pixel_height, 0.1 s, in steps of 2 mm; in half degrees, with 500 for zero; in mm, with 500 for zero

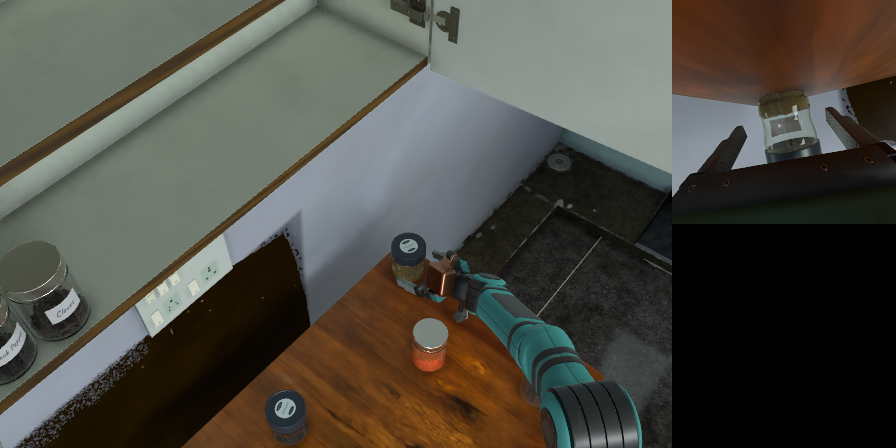R 124 1395 1019, -58 44 68, -76 0 -65, 110. Camera 2192, -4 77 64, 100 6 0

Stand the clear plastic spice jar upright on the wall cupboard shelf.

R410262397501498500500
